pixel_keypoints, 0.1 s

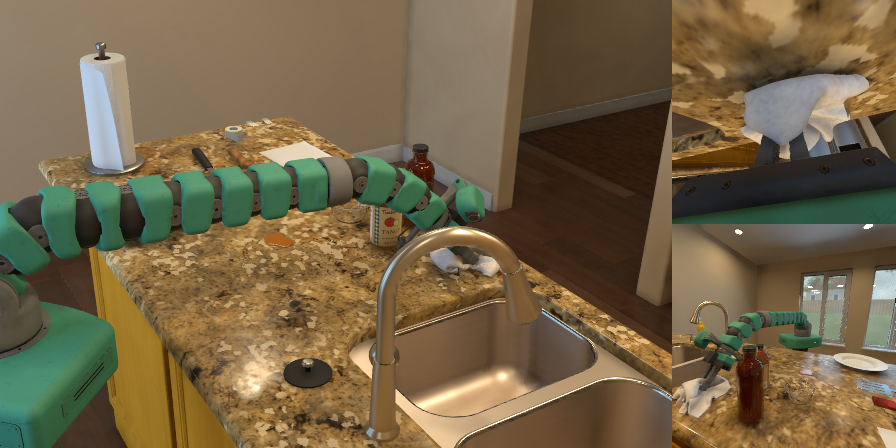R 280 67 1818, 61 57 56, -39 -40 83, 13. Camera 883, 1 -90 -44

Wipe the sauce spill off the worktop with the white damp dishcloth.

R601499500634551502629543499
